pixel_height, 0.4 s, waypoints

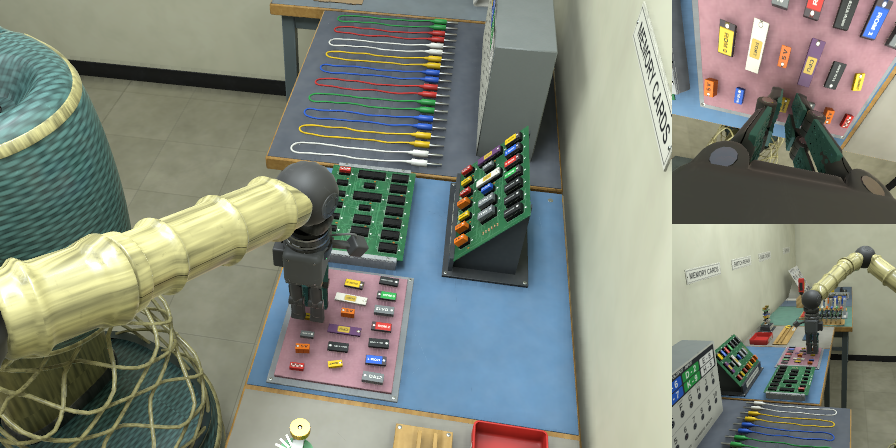R -41 865 717, 0 100 0, -20 0 -98, 16. Camera 911, 0 69 72, 100 0 0

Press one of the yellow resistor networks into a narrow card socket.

R309309032
